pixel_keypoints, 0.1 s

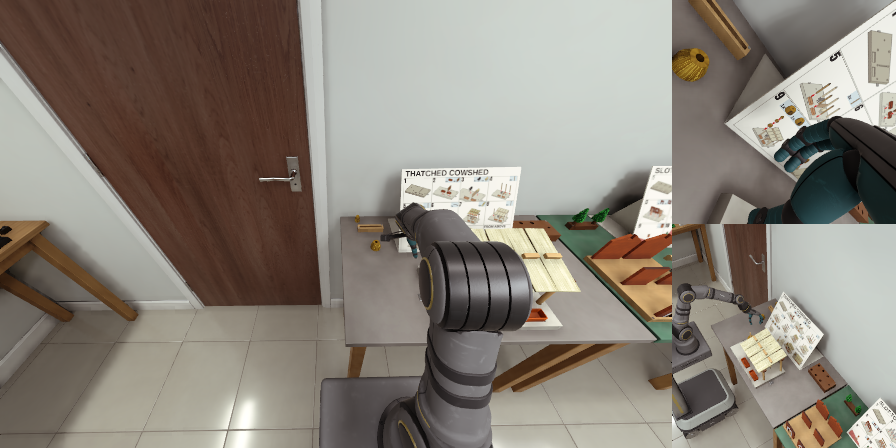R 252 77 730, 28 80 53, 30 -59 75, 46, tips 13 10 104, 20 69 105, 5 69 105. Base. Camera 663, 0 -74 -68

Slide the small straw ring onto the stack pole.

R558476551558531557557508564t500499500i500500500m500500500 B500500500
